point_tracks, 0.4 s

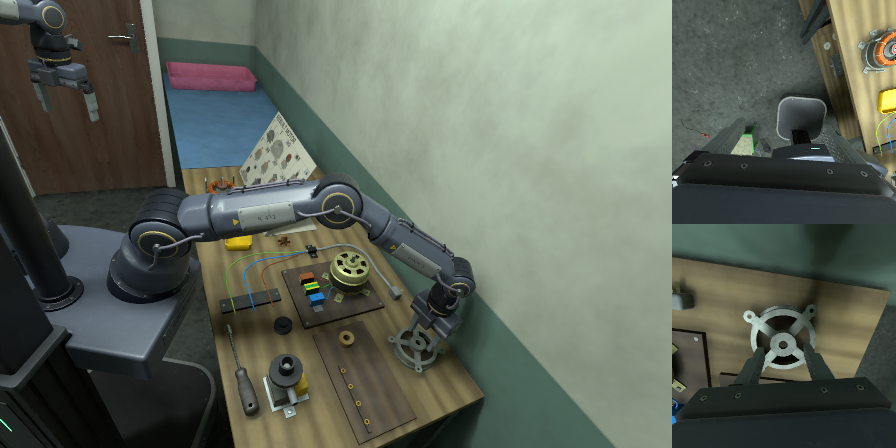R 220 287 872, -18 77 61, 59 58 -56, 56. L -694 -295 894, -18 77 61, 98 20 4, 110. Base. Camera 780, 18 -77 -61
0: (438.3, 306.1, 0.799)
1: (410.5, 324.4, 0.893)
2: (432.2, 347.0, 0.851)
10: (55.3, 61.5, 0.821)
11: (94.9, 115.3, 0.897)
12: (44.9, 104.9, 0.892)
base: (0.000, 0.000, 0.000)

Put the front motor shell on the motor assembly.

0: (435.6, 310.7, 0.813)
1: (408.4, 328.2, 0.907)
2: (429.8, 350.5, 0.866)
10: (55.3, 61.5, 0.821)
11: (95.0, 115.3, 0.897)
12: (44.9, 105.0, 0.892)
